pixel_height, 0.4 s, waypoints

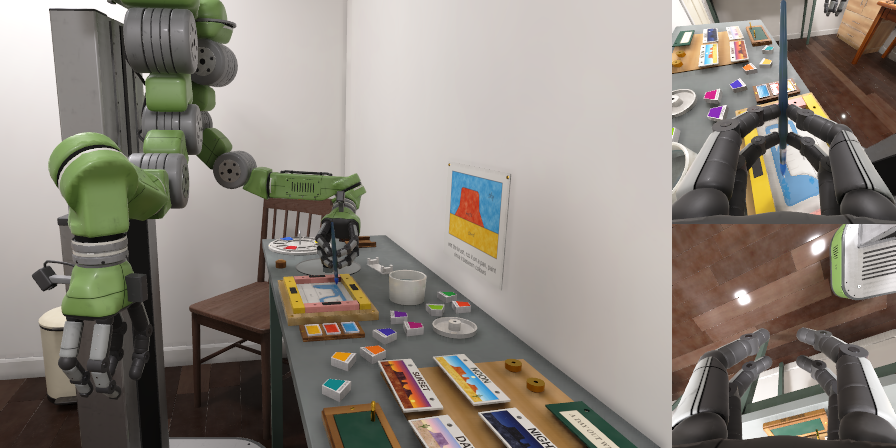R -276 317 583, 0 100 0, 16 0 99, 30, tips 18 -23 147, 18 22 146, -18 23 147, -18 -23 147. L 1 306 1109, -13 50 -86, -99 0 15, 3, tips 18 8 146, 18 -11 145, -18 -10 146, -18 9 146. Base. Camera 413, 0 20 98, 100 -1 0

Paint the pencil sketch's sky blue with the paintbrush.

R110375096500500500499i500500500m500500499r500500499 L333261095500500500497t500474484i500537475m500535478r500465476
